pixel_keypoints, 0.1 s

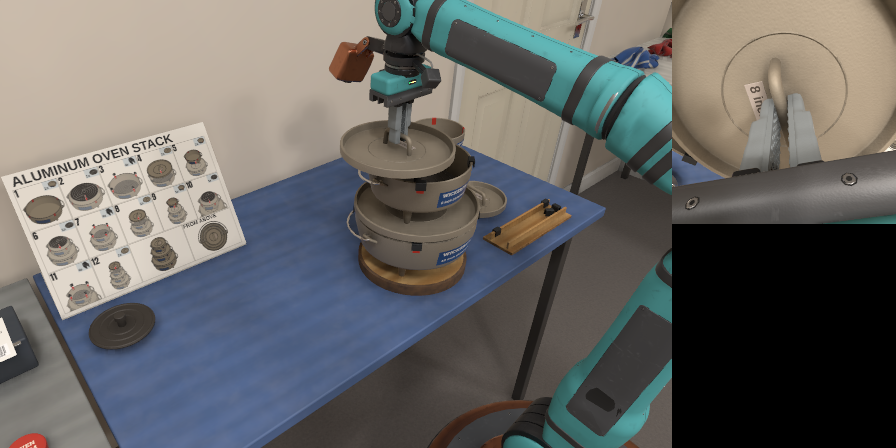R 115 -164 977, 0 83 56, -78 35 -52, 9. Camera 762, -1 -82 -57

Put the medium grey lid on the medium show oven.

R587257547585348542578352547
